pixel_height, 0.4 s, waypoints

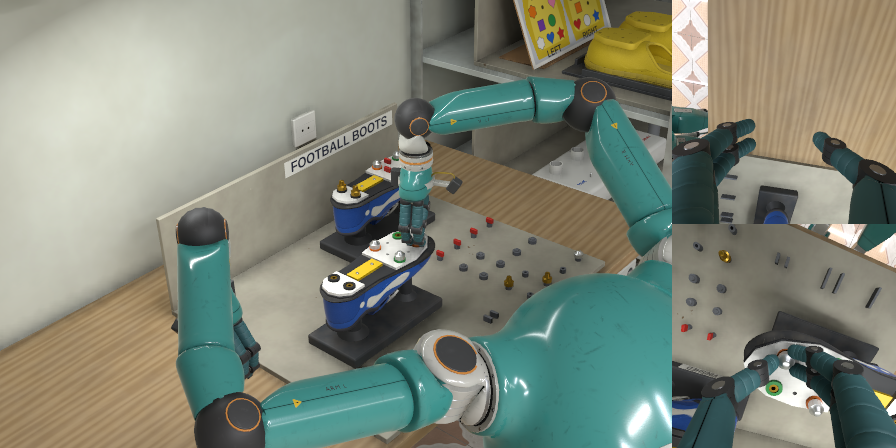R 104 905 1502, 1 100 0, -35 1 -94, 9, tips 0 -14 145, 12 12 146, -12 13 146. L -219 899 1138, 1 100 1, -82 0 58, 62, tips 0 40 145, 12 -39 146, -12 -39 147. Base. Camera 1076, -3 50 86, 100 5 0

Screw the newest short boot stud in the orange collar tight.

R417235172500577500491t500509496i500496498m500492498 L222364177500500500501t500500500i500500500m500500500 B500500500
